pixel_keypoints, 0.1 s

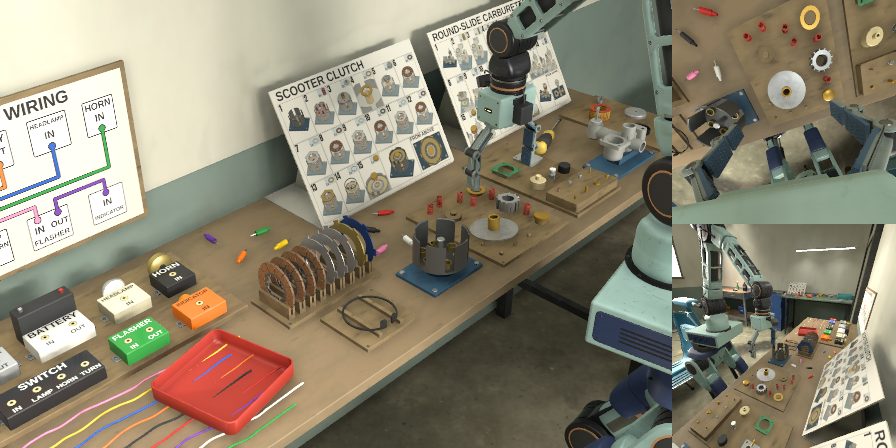R 317 -93 1659, 3 85 53, 79 -35 51, 138. Base. Camera 1778, -2 -85 -53

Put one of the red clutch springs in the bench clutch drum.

R657371501622474503682436500 B500500500
